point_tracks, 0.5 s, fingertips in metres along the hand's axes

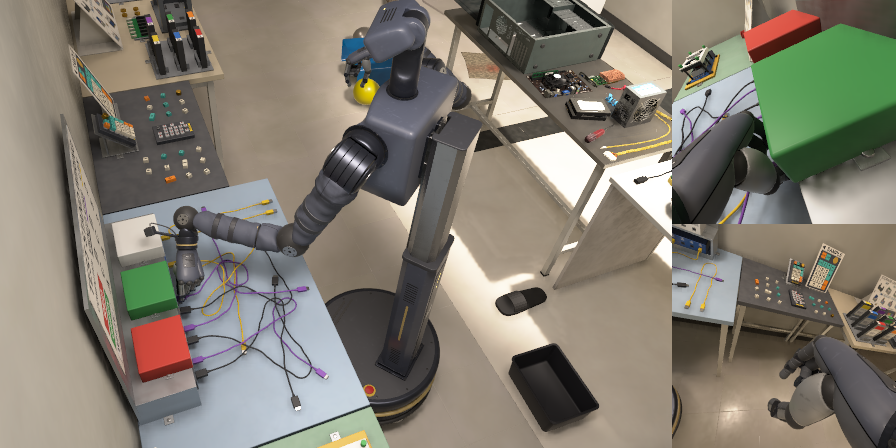R 69 -491 1981, -6 80 59, -100 -9 1, 16, tips 15 25 125, 15 69 126, 7 43 74, -10 40 66, -22 39 60. L -454 201 1641, -30 76 58, -39 -65 65, 2, tips 11 -41 123, 14 -72 126, 7 -45 62, -10 -43 56, -22 -42 50. Base. Camera 1423, 5 -67 -74
0: (357.9, 48.4, 1.910)
1: (360.0, 82.8, 1.981)
2: (349.7, 81.9, 1.981)
3 thumb: (0.015, 0.025, 0.125)
4 index: (0.015, 0.069, 0.126)
5 middle: (0.007, 0.043, 0.074)
6 ring: (-0.010, 0.040, 0.066)
7 little: (-0.022, 0.039, 0.060)
10: (184.2, 262.8, 1.572)
11: (177.2, 289.8, 1.649)
12: (178.8, 295.3, 1.634)
13 thumb: (0.011, -0.041, 0.123)
14 index: (0.014, -0.072, 0.126)
15 middle: (0.007, -0.045, 0.062)
16 ring: (-0.010, -0.043, 0.056)
17 little: (-0.022, -0.042, 0.050)
base: (0.000, 0.000, 0.000)

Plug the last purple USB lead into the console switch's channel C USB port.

0: (358.0, 48.4, 1.910)
1: (360.1, 82.8, 1.981)
2: (350.0, 81.9, 1.981)
3 thumb: (0.015, 0.025, 0.124)
7 little: (-0.021, 0.039, 0.059)
10: (188.7, 258.9, 1.562)
11: (180.6, 283.6, 1.645)
12: (183.3, 293.3, 1.621)
13 thumb: (0.014, -0.026, 0.124)
14 index: (0.015, -0.070, 0.126)
15 middle: (0.007, -0.043, 0.073)
16 ring: (-0.010, -0.041, 0.062)
17 little: (-0.021, -0.039, 0.058)
base: (0.000, 0.000, 0.001)
